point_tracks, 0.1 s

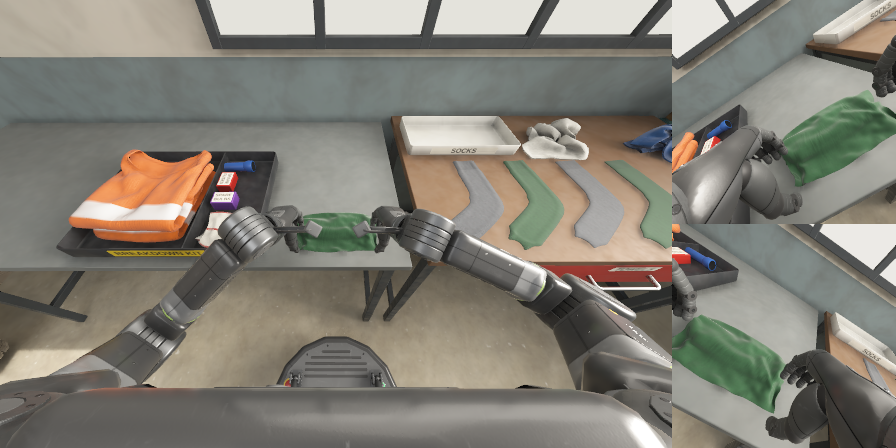R 105 33 583, -14 53 84, 0 -84 54, 56, tips 15 11 124, 21 82 125, 4 82 125, -13 83 121, -28 85 109. L -100 32 584, 14 53 84, 0 84 -54, 56, tips 15 -11 124, 21 -82 125, 4 -83 126, -12 -83 122, -27 -85 109. Base. Head 0 52. Camera 563, 0 -58 -81
0: (391.6, 208.6, 0.483)
1: (377.0, 248.8, 0.563)
2: (374.2, 223.3, 0.603)
3: (0.015, 0.011, 0.124)
4: (0.021, 0.082, 0.125)
5: (0.004, 0.082, 0.125)
6: (-0.013, 0.083, 0.121)
7: (-0.028, 0.085, 0.109)
10: (280.8, 208.1, 0.484)
11: (295.1, 248.4, 0.563)
12: (297.9, 222.8, 0.604)
13: (0.015, -0.011, 0.124)
14: (0.021, -0.082, 0.125)
15: (0.004, -0.083, 0.126)
16: (-0.012, -0.083, 0.122)
17: (-0.027, -0.085, 0.109)
base: (0.000, 0.000, 0.000)
head: (0.002, 0.908)

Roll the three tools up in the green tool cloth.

0: (390.8, 206.6, 0.490)
1: (376.4, 246.7, 0.570)
2: (373.7, 221.9, 0.611)
3: (0.015, 0.012, 0.124)
10: (281.6, 206.1, 0.491)
11: (295.6, 246.4, 0.570)
12: (298.3, 221.5, 0.611)
13: (0.015, -0.011, 0.125)
14: (0.021, -0.082, 0.126)
15: (0.004, -0.083, 0.125)
16: (-0.012, -0.082, 0.121)
base: (0.003, 0.000, 0.000)
